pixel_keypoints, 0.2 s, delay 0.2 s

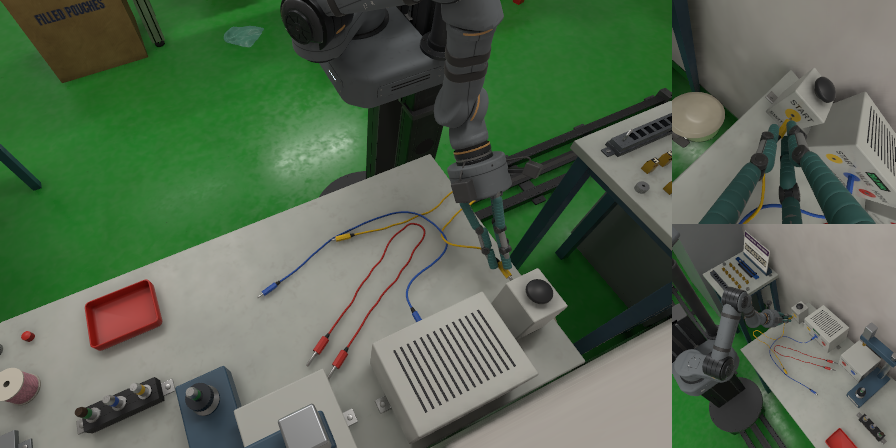R 311 68 803, 33 92 23, 25 15 -96, 15. Base. Camera 815, -4 -52 -86

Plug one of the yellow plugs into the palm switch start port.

R651472493663558484670563502 B500500500
